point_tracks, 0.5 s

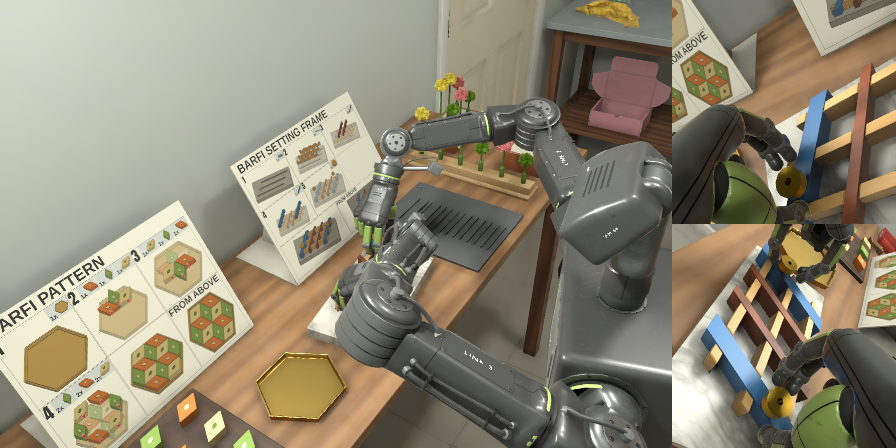R 102 44 1387, 8 80 60, -52 54 -66, 35, tips 15 22 124, 24 72 125, 6 72 125, -10 40 66, -21 39 60. L 52 165 1229, 6 81 59, 94 15 -30, 35, tips 15 -22 124, 24 -72 126, 7 -72 125, -10 -40 66, -21 -39 59. Base. Camera 932, -7 -80 -59
0: (379.1, 198.3, 1.315)
1: (387.0, 236.1, 1.405)
2: (375.2, 250.3, 1.369)
3: (0.015, 0.022, 0.124)
4: (0.024, 0.072, 0.125)
5: (0.006, 0.072, 0.125)
6: (-0.010, 0.040, 0.066)
7: (-0.021, 0.039, 0.060)
10: (359.2, 260.0, 1.159)
11: (375.2, 310.2, 1.221)
12: (348.0, 304.8, 1.237)
13: (0.015, -0.022, 0.124)
14: (0.024, -0.072, 0.126)
15: (0.007, -0.072, 0.125)
16: (-0.010, -0.040, 0.066)
17: (-0.021, -0.039, 0.059)
base: (0.000, 0.000, 0.000)

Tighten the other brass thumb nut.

0: (378.4, 199.1, 1.315)
1: (376.0, 238.2, 1.404)
2: (384.1, 250.2, 1.368)
3: (0.015, 0.027, 0.124)
4: (0.024, 0.068, 0.125)
5: (0.006, 0.068, 0.125)
10: (359.4, 259.4, 1.162)
11: (372.1, 302.5, 1.240)
12: (352.3, 311.9, 1.222)
13: (0.015, -0.026, 0.124)
14: (0.024, -0.066, 0.126)
15: (0.007, -0.067, 0.125)
